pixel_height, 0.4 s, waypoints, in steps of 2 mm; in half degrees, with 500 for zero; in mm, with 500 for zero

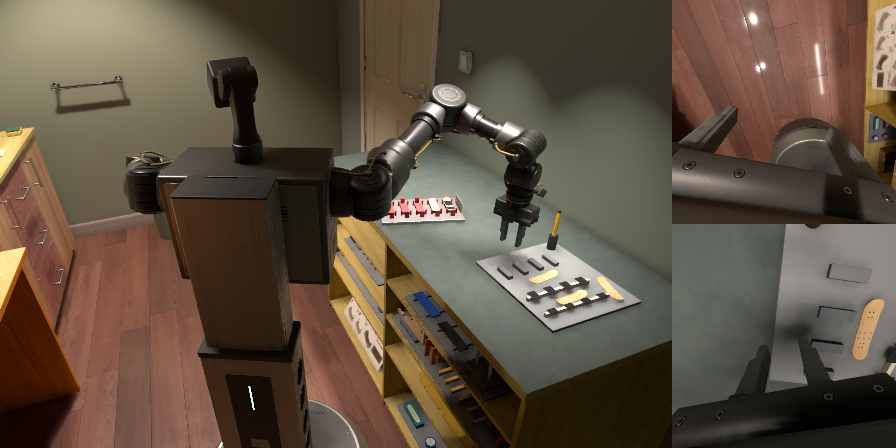R 478 730 1121, 0 100 1, 65 1 -76, 36. L -461 916 1473, 0 100 0, 99 0 -11, 110. Camera 1650, -2 51 86, 100 4 0

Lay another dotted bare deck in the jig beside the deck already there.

R543264451499529500500 L223238367
